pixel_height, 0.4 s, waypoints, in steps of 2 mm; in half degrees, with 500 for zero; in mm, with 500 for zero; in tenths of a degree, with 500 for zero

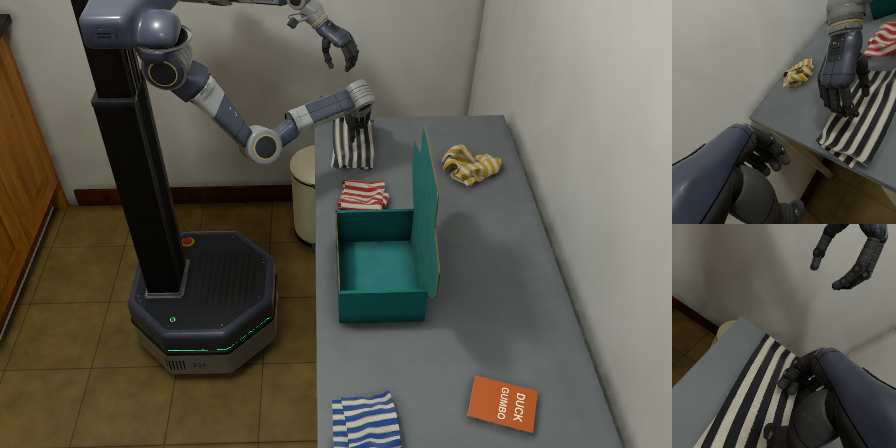R 43 1205 1659, 0 100 4, 1 -4 100, 42, tips 15 18 125, 21 75 126, 4 76 125, -13 76 122, -28 78 109. L 5 1104 1865, 12 99 -7, -87 14 47, 43, tips 15 -18 124, 21 -75 125, 4 -76 126, -13 -76 122, -28 -78 109. Base. Camera 2044, 0 69 72, 100 0 0

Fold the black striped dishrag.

R352137409500502500501t500500500i500500500m500500500r500500500l500500500 L338065470500500500499t500500500i500500500m500500500r500500500l500500500 B500500500
